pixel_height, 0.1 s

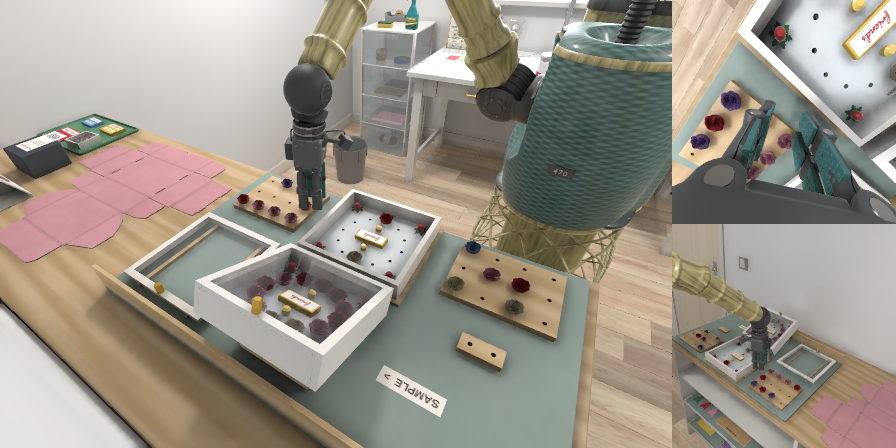R -69 442 632, -4 100 -1, -13 -1 -99, 35. Base. Camera 528, -2 64 77, 100 4 0

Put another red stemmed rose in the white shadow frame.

R305183085501517498500 B500500500
